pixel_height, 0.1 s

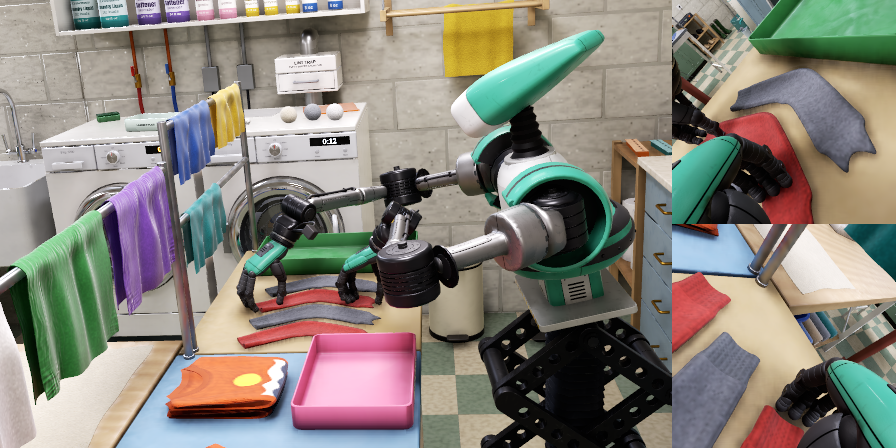R -205 660 1619, 1 100 0, -90 1 -44, 45, tips 15 17 124, 21 76 125, 4 77 125, -12 77 122, -27 79 109. L 17 659 1609, 0 100 0, 86 0 -52, 44, tips 15 -17 124, 21 -76 125, 4 -77 125, -12 -77 122, -27 -79 110. Base. Camera 675, -2 29 96, 100 8 0

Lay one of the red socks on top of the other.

R266303013500500500491t500505500i500495500m500496500r500495500l500494500 L365297014500500500490t500495500i500505500m500505500r500505500l500503500 B500500500
